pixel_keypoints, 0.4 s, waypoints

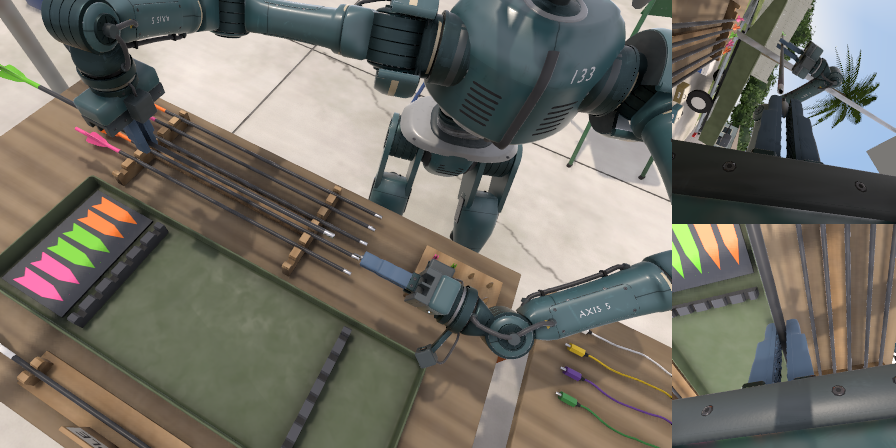R -319 -138 620, -8 50 86, 46 -75 48, 7. L 50 56 546, -88 -44 16, -6 -23 -97, 7. Base. Camera 1517, 9 -49 -87

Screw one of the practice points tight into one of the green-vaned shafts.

R280289500306382503315371497 L598606504525547510524550498 B500500500
